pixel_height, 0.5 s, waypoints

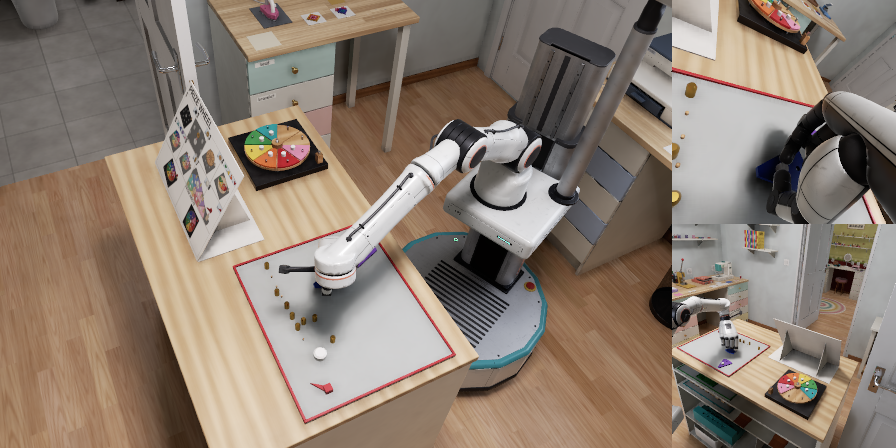R 39 1243 886, 0 100 3, 9 -3 100, 1, tips 24 48 154, 27 78 156, 9 64 89, -14 60 80, -31 59 73. Base. Camera 1267, 4 75 66, 100 -5 0

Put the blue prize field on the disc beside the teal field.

R322248082500486500499t502510496i501491495m500501499r500501499l500500500 B500500500
